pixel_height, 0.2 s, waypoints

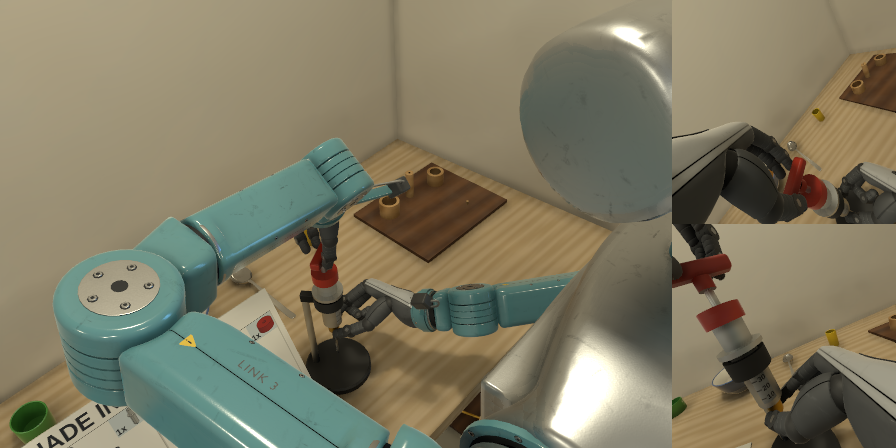R -70 750 629, -86 42 -28, -31 0 95, 5, tips 16 33 124, 16 60 125, 6 45 62. L -81 581 625, 0 100 -1, 52 -1 -85, 30, tips 15 -24 125, 24 -69 125, 6 -69 126. Base. Camera 857, -6 65 76, 100 10 0

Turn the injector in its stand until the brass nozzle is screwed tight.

R336324106500500500495t502513496i502487496m500499501 L317249276501590500499t500500500i500500500m500501500 B500500500
